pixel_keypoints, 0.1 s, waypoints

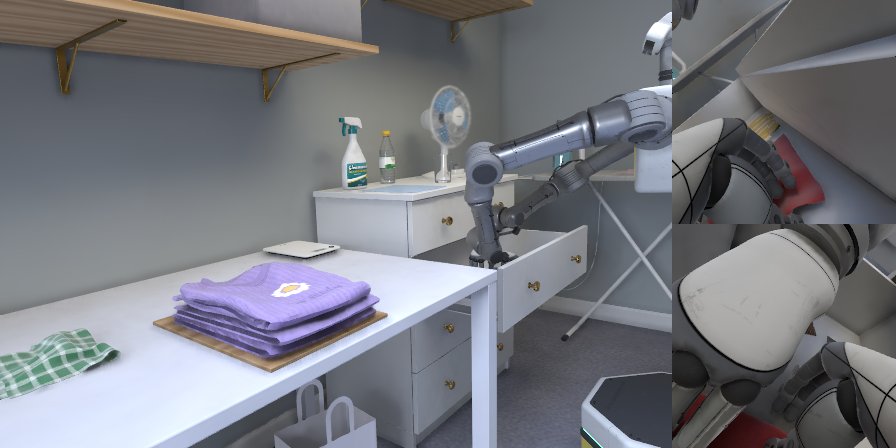R 550 199 1809, 18 94 29, -80 31 -52, 24, tips 15 30 134, 25 71 135, 7 71 135, -11 71 131. L 622 207 1744, 23 93 29, -78 35 -51, 25, tips 15 -30 135, 25 -71 135, 6 -71 135, -12 -71 131. Base. Camera 539, -5 -99 -16

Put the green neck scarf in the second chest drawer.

R644531498652573499642581496t500499500i500499500m500500500r500500500 L668537496668588494678578498t500500500i500500500m500500500r500500500 B500499500
